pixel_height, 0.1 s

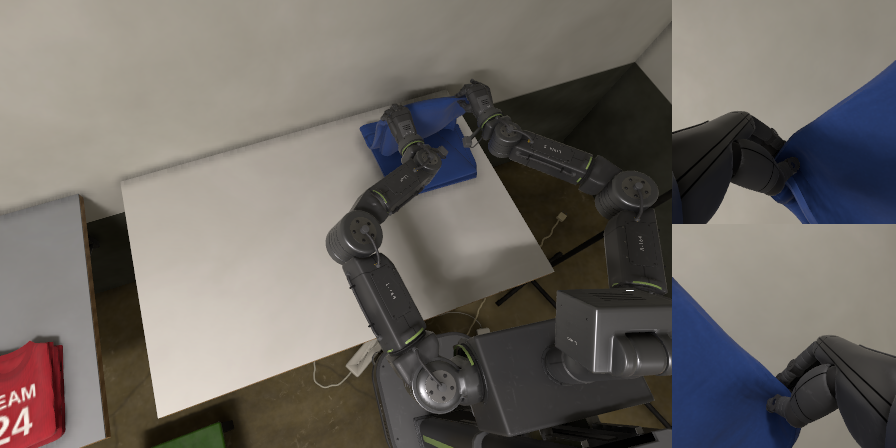R 353 871 769, -25 67 70, -23 -74 63, 2, tips 13 26 104, 18 41 105, 3 41 107, -11 39 103, -24 72 93. L 167 875 699, -24 67 70, 23 74 -63, 0, tips 20 -39 100, 18 -53 106, 8 -50 106, -11 -43 103, -23 -44 92. Base. Camera 1080, 1 92 40, 100 -1 0

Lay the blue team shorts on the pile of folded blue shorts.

R461102201497500499498t506542474i495474484m503484490r500500499l500501500 L396123198498500500500t499472480i498529486m497515492r500501500l500500500
